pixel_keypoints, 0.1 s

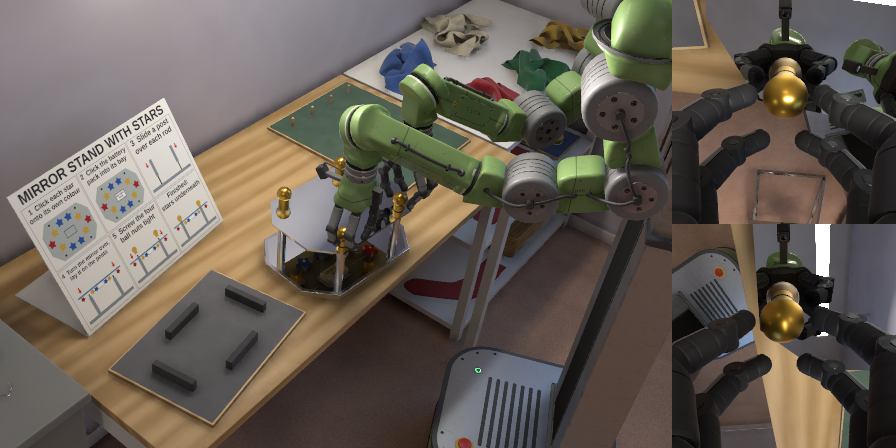R 145 -63 1698, -8 77 64, -74 -48 48, 38, tips 18 -27 147, 18 27 146, -18 17 144, -18 -18 144. L 31 25 1579, -9 77 63, 54 -50 68, 38, tips 19 27 147, 18 -27 147, -18 -18 144, -18 17 144. Base. Camera 1172, 8 -77 -64

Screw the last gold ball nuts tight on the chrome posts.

R576383500578463501558445499t501501500i500501500m500508502r500493502 L521444500522507499508528501t499500500i500499500m500493502r500508502 B500500500
